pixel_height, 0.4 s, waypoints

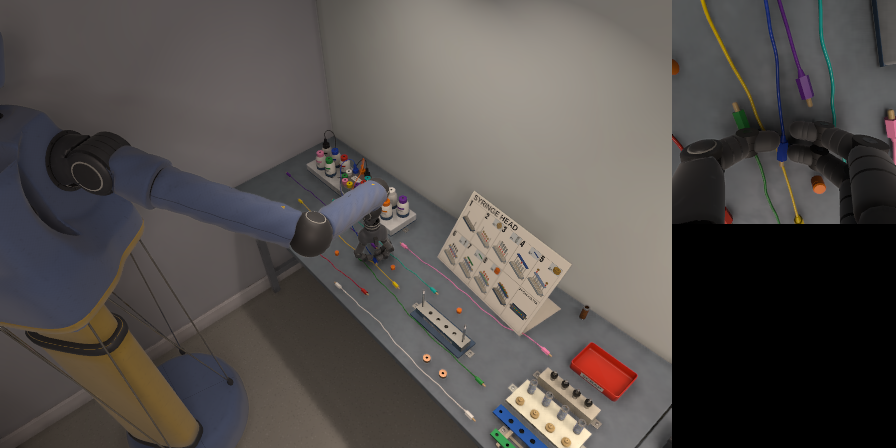R 4 1394 1210, -1 100 0, 97 1 25, 9, tips 0 -16 158, 15 16 160, -15 15 160. Base. Camera 1402, -7 70 71, 99 10 0

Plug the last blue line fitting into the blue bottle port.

R373257008500500500499t500498500i500493501m500500500 B500500500
